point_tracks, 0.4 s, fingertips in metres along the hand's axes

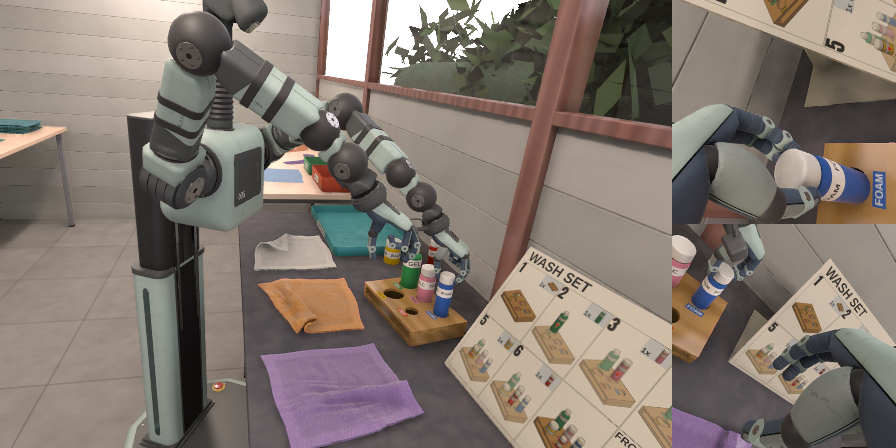R 103 59 803, -8 94 34, 99 5 9, 49, tips 13 8 105, 20 70 105, 6 70 105, -8 34 55. L 266 126 986, -9 93 35, -93 -21 31, 27, tips 13 -16 104, 20 -56 105, 5 -55 105, -9 -36 47. Base. Camera 578, 8 -94 -34
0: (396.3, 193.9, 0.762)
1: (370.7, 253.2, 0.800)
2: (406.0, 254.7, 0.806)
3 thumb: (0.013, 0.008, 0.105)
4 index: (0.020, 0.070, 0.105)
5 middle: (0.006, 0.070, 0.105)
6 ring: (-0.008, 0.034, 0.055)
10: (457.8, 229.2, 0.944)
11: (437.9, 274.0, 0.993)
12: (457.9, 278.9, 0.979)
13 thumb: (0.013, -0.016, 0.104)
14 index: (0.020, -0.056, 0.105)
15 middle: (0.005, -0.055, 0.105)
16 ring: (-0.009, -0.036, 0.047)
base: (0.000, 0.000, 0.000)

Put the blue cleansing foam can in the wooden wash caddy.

0: (396.1, 193.9, 0.761)
1: (370.5, 253.2, 0.800)
2: (406.0, 254.7, 0.806)
10: (457.2, 232.0, 0.946)
11: (440.5, 277.3, 0.993)
12: (454.2, 280.7, 0.983)
13 thumb: (0.013, -0.039, 0.098)
14 index: (0.018, -0.047, 0.102)
15 middle: (0.005, -0.044, 0.100)
